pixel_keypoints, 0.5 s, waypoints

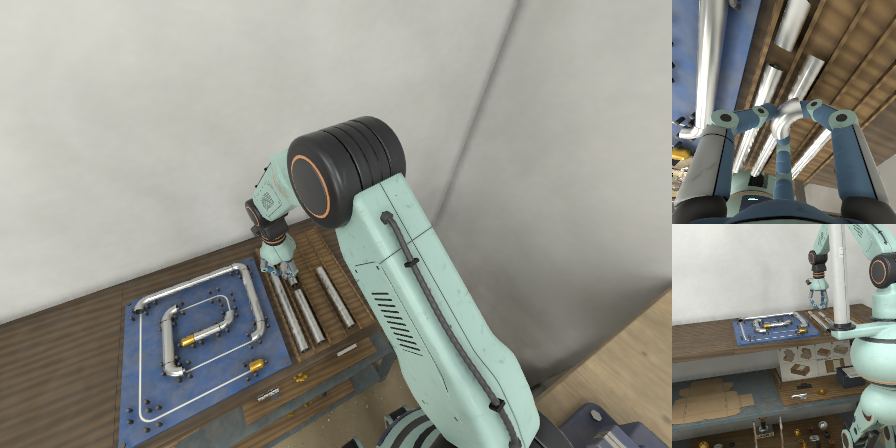R -155 137 781, 1 68 73, 93 -27 24, 25, tips 0 -18 146, 19 11 147, -19 10 147. Base. Camera 1529, 0 -70 -71

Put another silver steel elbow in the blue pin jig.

R376609329388648348399636355t500506498i488494494m512494495
